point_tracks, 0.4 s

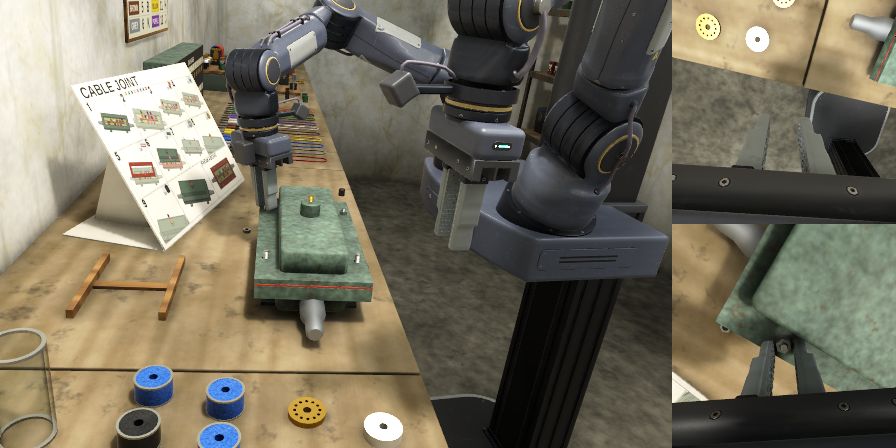R -123 -42 958, 4 92 40, 70 26 -67, 18. L 123 7 568, -10 92 38, -24 -39 89, 26. Base. Camera 427, 9 -92 -38
0: (258.4, 132.6, 0.911)
1: (258.8, 197.1, 0.971)
2: (271.7, 201.9, 0.946)
10: (474.6, 116.2, 0.523)
11: (443.0, 221.7, 0.589)
12: (461.6, 239.3, 0.548)
base: (0.000, 0.000, 0.000)

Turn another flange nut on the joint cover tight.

0: (259.5, 134.1, 0.914)
1: (261.3, 198.8, 0.971)
2: (271.6, 202.5, 0.951)
10: (474.5, 116.2, 0.523)
11: (442.9, 221.7, 0.589)
12: (461.6, 239.3, 0.548)
